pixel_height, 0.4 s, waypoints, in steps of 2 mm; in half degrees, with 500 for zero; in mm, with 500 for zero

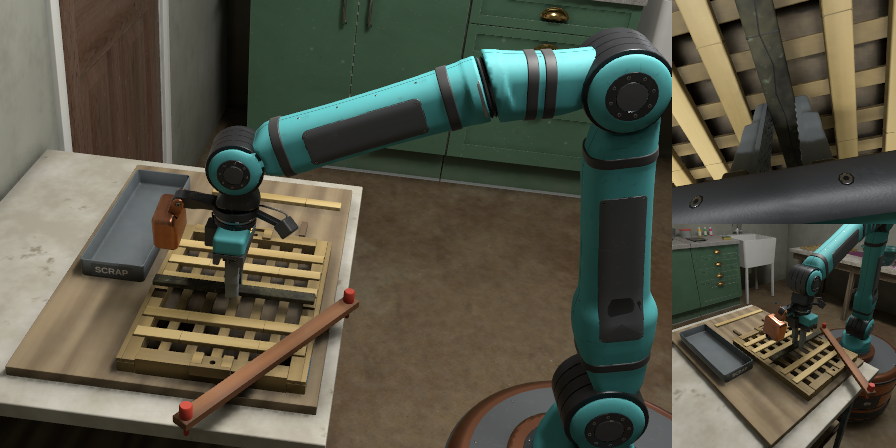R -99 795 1088, 0 100 0, -10 0 -100, 21. Camera 1621, 4 52 85, 100 -8 0

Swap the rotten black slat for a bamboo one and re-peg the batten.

R255225423500500500479
